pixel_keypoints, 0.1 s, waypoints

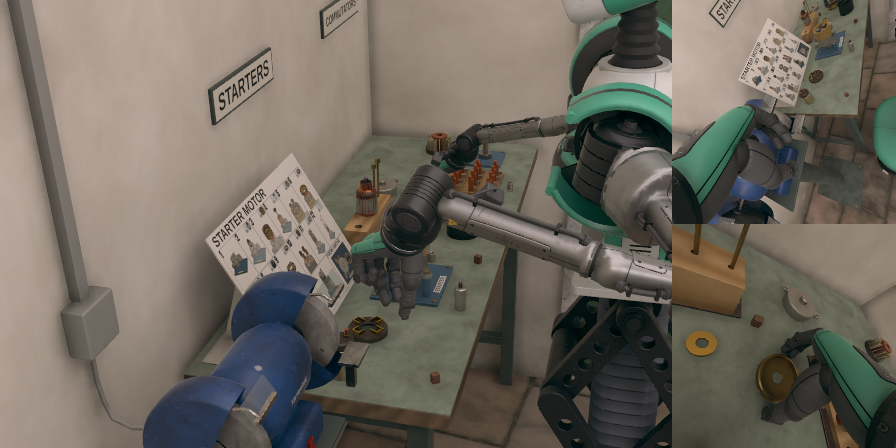R 246 -50 2236, 5 90 43, -67 -29 69, 81, tips 15 -1 124, 24 95 125, 6 95 125, -10 41 66, -21 39 59. L 82 103 1185, 5 90 44, 37 39 -84, 24, tips 15 -27 124, 23 -67 125, 6 -66 125, -10 -41 66, -21 -39 60. Base. Camera 956, -5 -90 -44

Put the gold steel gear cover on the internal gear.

R597402500610476503584461497t500511500i500490500m500490500r500500499l501500499 L558493500567625501553604498t500500500i500500500m500500500l500500500 B500500500
